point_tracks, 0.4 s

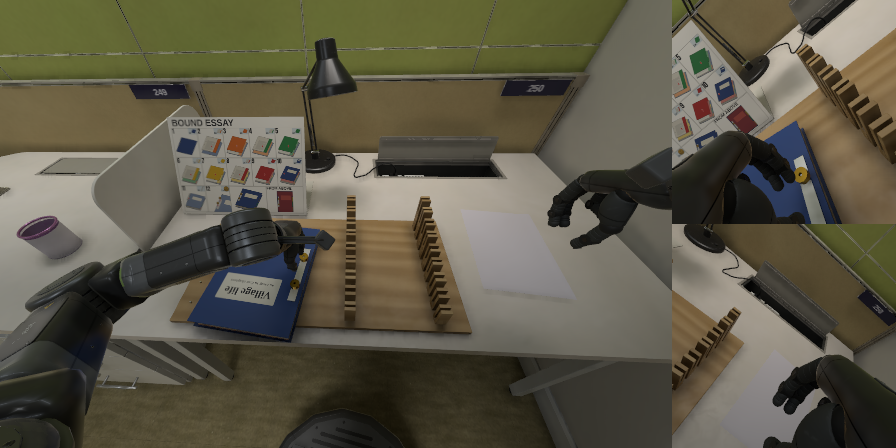R 372 10 387, 2 70 72, 5 -72 70, 30, tips 15 25 124, 24 69 125, 7 69 126, -10 40 66, -21 39 59. L -93 78 557, 3 69 72, -5 72 -69, 29, tips 15 -25 125, 24 -69 126, 6 -68 125, -10 -40 66, -21 -39 60. Base. Head 13 40. Camera 559, -2 -70 -72
0: (633.8, 163.2, 0.301)
1: (579.1, 241.1, 0.370)
2: (559.8, 218.1, 0.405)
3: (0.015, 0.025, 0.124)
4: (0.024, 0.069, 0.125)
5: (0.007, 0.069, 0.126)
6: (-0.010, 0.040, 0.066)
7: (-0.021, 0.039, 0.059)
10: (284.8, 220.5, 0.470)
11: (292.6, 266.1, 0.540)
12: (296.2, 248.6, 0.574)
13: (0.015, -0.025, 0.125)
14: (0.024, -0.069, 0.126)
15: (0.006, -0.068, 0.125)
16: (-0.010, -0.040, 0.066)
17: (-0.021, -0.039, 0.060)
base: (0.000, 0.000, 0.000)
head: (0.222, 0.694)

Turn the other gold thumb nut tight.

0: (633.9, 163.3, 0.302)
1: (579.2, 241.0, 0.371)
2: (559.9, 218.0, 0.405)
5: (0.007, 0.068, 0.126)
7: (-0.021, 0.039, 0.060)
10: (285.1, 227.6, 0.467)
11: (298.0, 272.0, 0.537)
12: (290.5, 256.1, 0.568)
15: (0.007, -0.068, 0.125)
17: (-0.021, -0.039, 0.059)
base: (0.000, 0.000, 0.001)
head: (0.224, 0.694)
